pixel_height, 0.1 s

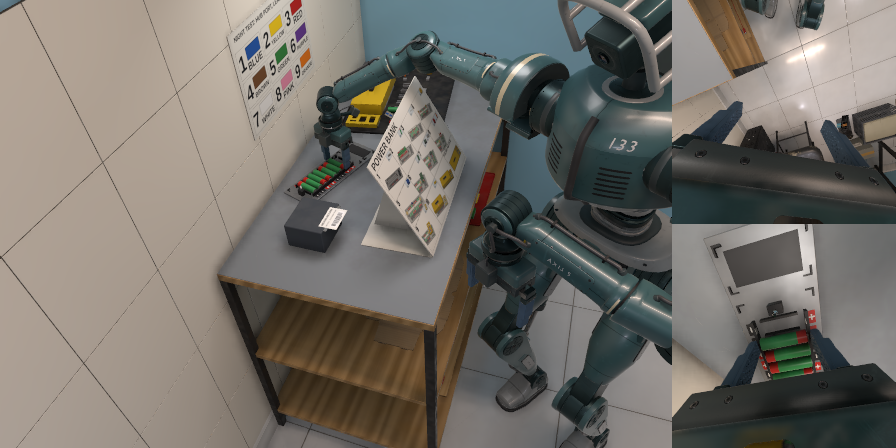R -127 1011 1375, -1 100 0, 74 0 -67, 71. L 190 821 646, 0 100 0, 55 0 -83, 110. Base. Camera 1044, -9 68 73, 99 13 0

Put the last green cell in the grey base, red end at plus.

R335154052500501500500 B500500500
